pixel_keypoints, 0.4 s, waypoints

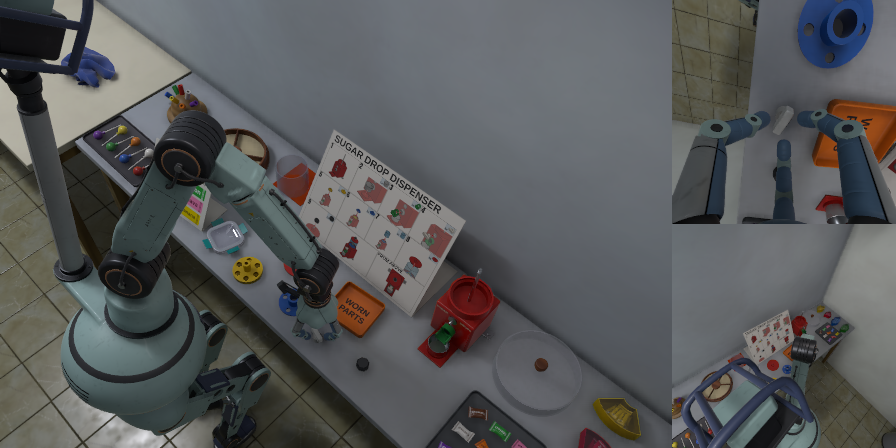R -42 246 1411, -1 60 80, 87 -38 30, 36, tips 0 -26 146, 23 13 147, -22 13 147. Base. Camera 1324, 1 -60 -80

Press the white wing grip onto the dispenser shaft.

R480624510469670509492652510t500500500i501500500m500500500 B500500500
